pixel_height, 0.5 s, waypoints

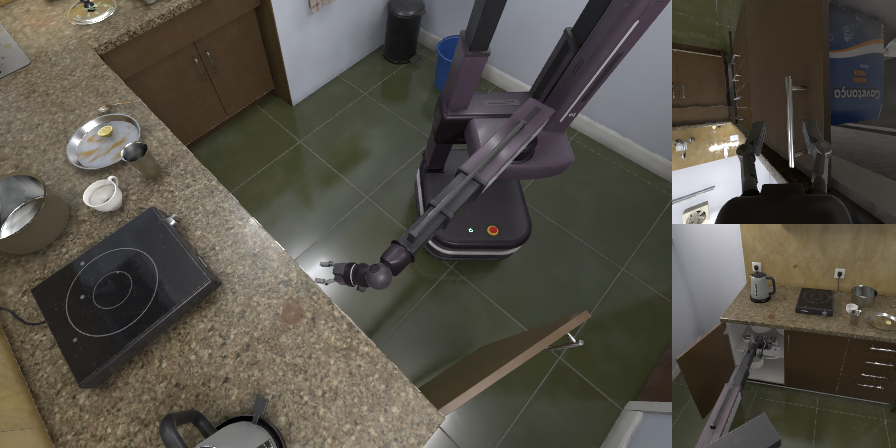R -88 955 325, -85 47 23, -26 0 -97, 41. Camera 1171, -4 89 46, 100 4 0

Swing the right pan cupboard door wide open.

R288267216499503501500
